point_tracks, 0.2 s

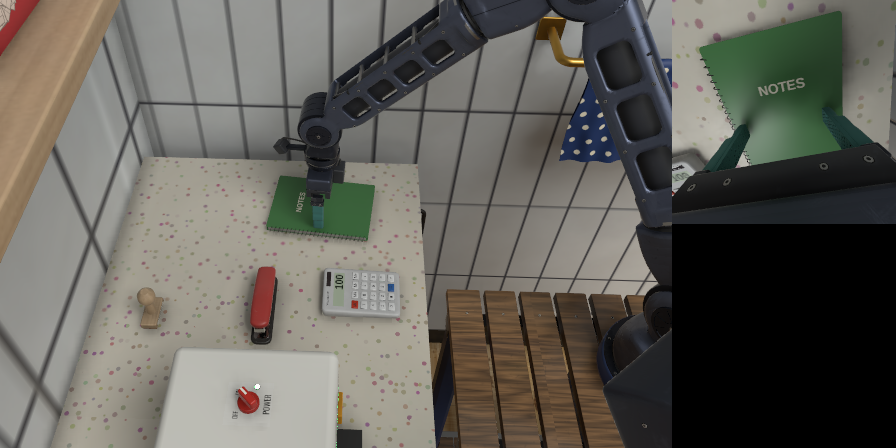R -29 -45 1374, -1 65 76, 12 -76 64, 101. Camera 1042, 1 -65 -76
0: (320.9, 160.1, 1.282)
1: (317.1, 223.6, 1.335)
2: (324.9, 180.8, 1.413)

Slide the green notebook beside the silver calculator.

0: (338.3, 161.4, 1.292)
1: (336.5, 224.7, 1.344)
2: (339.0, 181.6, 1.423)
